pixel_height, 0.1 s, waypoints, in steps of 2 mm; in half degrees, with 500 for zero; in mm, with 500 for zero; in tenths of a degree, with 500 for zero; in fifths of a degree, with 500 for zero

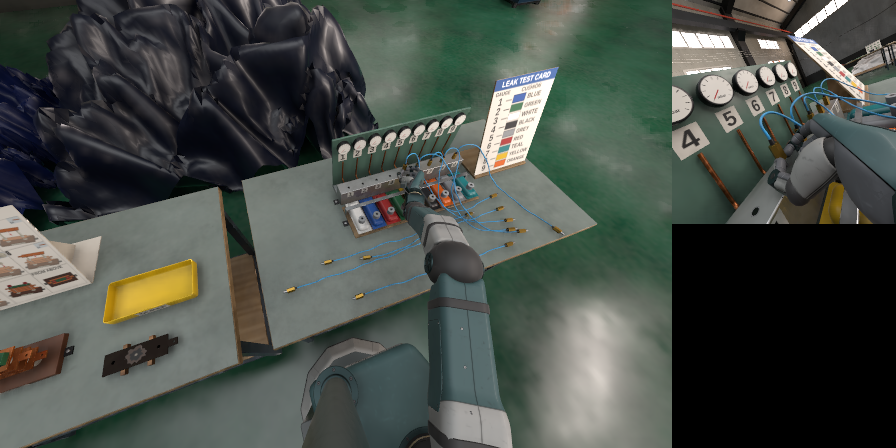R 272 685 650, -44 33 83, 85 -12 51, 0, tips 21 39 107, 18 62 108, 6 45 62. Base. Head 70 60. Camera 1565, 0 87 50, 100 0 0

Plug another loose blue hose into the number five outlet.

R401170438500500500500t501520486i505481488m500500499 B499500500 E497499
